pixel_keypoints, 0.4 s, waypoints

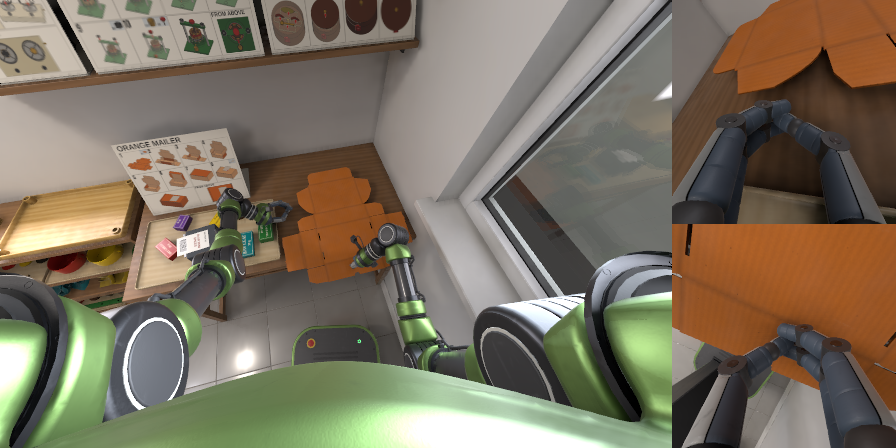R 82 144 880, -20 29 94, 73 -60 34, 0, tips 0 2 142, 12 2 145, -12 2 145. L -206 -62 971, 76 -20 61, 25 97 1, 0, tips 0 -3 141, 12 -2 144, -12 -2 144. Base. Head -2 60. Camera 1665, 0 -50 -87

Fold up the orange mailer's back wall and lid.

R529548516518557514521552514t500513492i500488494m500488494 L427487515453483512452476512t500483489i500515492m500516492 B500500500 E499499
